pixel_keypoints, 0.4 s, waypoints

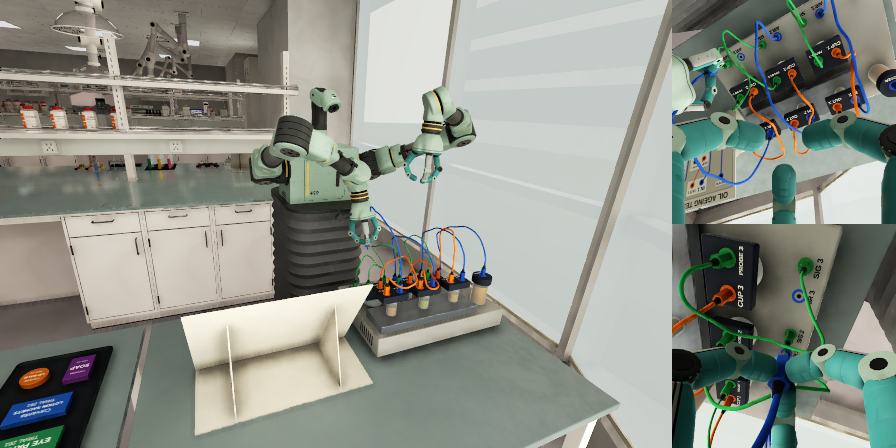R 105 68 1112, 16 96 21, -2 -21 98, 8, tips 0 -14 131, 9 5 132, -11 6 132. L 269 -133 1037, -12 95 30, 90 -3 44, 30, tips 0 23 133, 20 -12 132, -20 -11 132. Base. Camera 658, 4 -94 -33

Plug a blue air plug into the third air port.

R522512532523563536523561527t500509495i485492487m517491486 L591379500591437502576436498t500500499i499500500m500500500 B500500500
